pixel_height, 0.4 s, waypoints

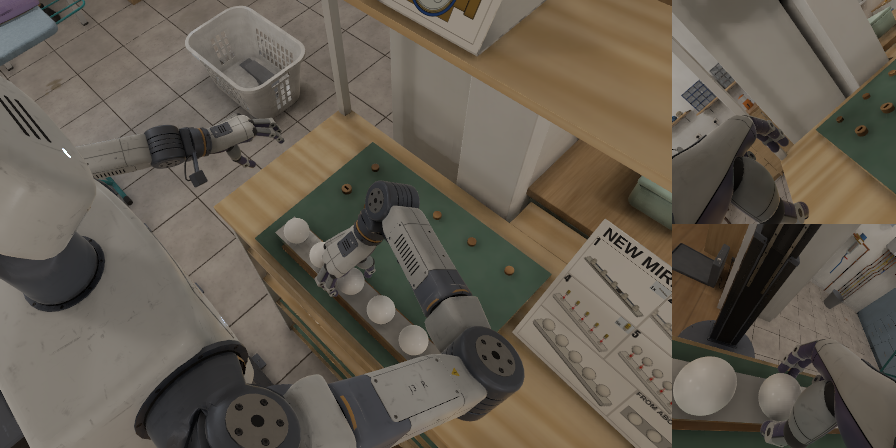R -81 944 438, 0 100 1, -93 0 -37, 60, tips 15 9 124, 24 84 125, 6 84 125, -10 40 66, -21 39 59. L -264 886 741, 41 89 23, -77 47 -43, 71, tips 15 -4 124, 23 -90 125, 6 -90 125, -10 -40 66, -21 -39 60. Base. Camera 1022, -10 85 52, 99 12 0

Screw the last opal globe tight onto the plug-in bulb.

R349280078499401500483t500512500i500488500m500489500r500500499l500500499 L264150136500500500501t500501500i501500500r500500500l500500500 B500499500
